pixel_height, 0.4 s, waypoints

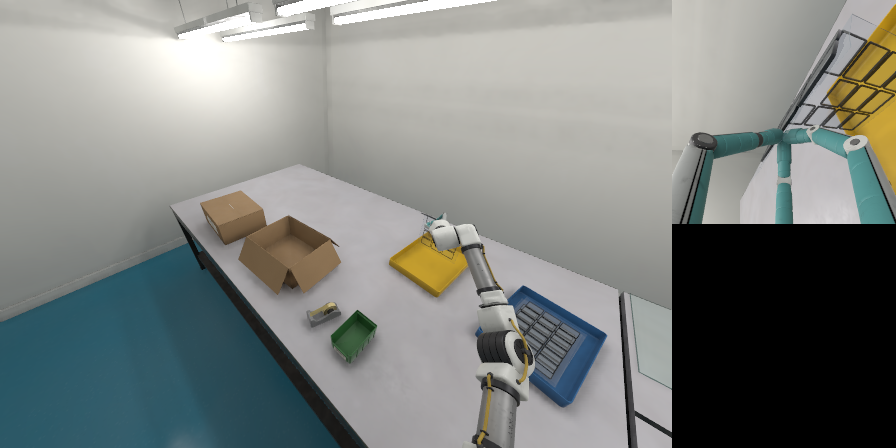R 478 604 880, 32 35 88, -36 90 -23, 0, tips 0 -7 199, 4 2 198, -4 3 199. Base. Head -45 35. Camera 944, 0 57 82, 100 0 0

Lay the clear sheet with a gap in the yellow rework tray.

R433224325500500500509t500513495i485491493m516490492 B500500500
